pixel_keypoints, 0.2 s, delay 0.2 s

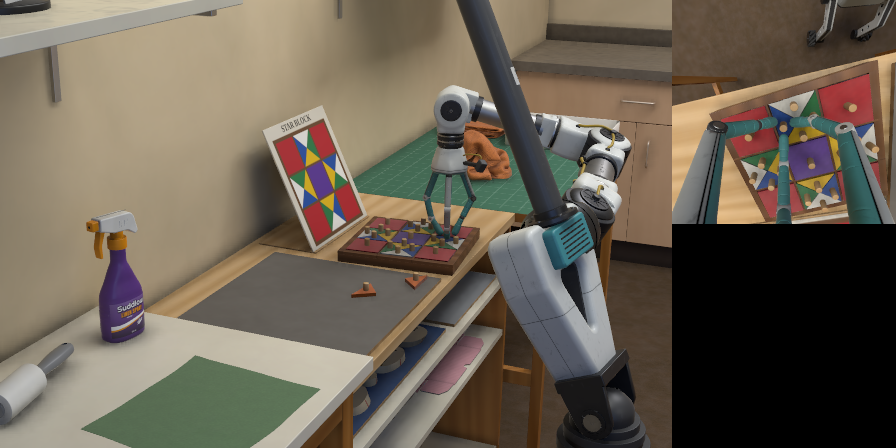R 255 18 2412, 0 95 32, -92 12 -36, 22, tips 0 -18 199, 14 8 199, -15 8 199. Base. Camera 1590, 0 -95 -32

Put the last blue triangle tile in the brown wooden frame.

R609393490619467491595472488t500490500i510505500m491505500 B500500500
